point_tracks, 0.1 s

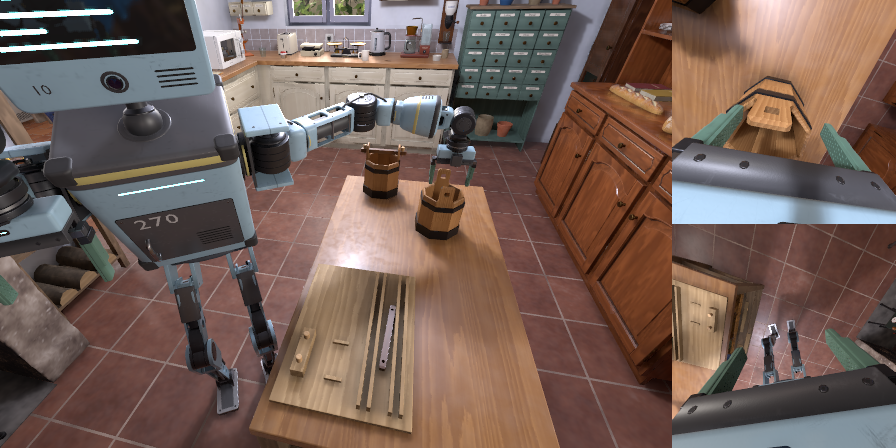R -391 82 442, 2 80 61, -94 22 -26, 110. L 385 -146 1071, 2 79 61, 99 9 -14, 108. Base. Camera 1510, -2 -79 -61
0: (0.2, 211.8, 0.369)
1: (109.1, 269.4, 0.459)
2: (1.1, 294.3, 0.425)
10: (455.6, 147.1, 0.998)
11: (467.6, 181.5, 1.062)
12: (428.6, 178.8, 1.080)
base: (0.000, 0.000, 0.000)

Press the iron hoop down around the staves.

0: (0.1, 211.9, 0.369)
1: (109.0, 269.5, 0.459)
2: (1.0, 294.4, 0.425)
10: (454.2, 144.9, 0.997)
11: (466.2, 179.4, 1.062)
12: (427.2, 176.7, 1.080)
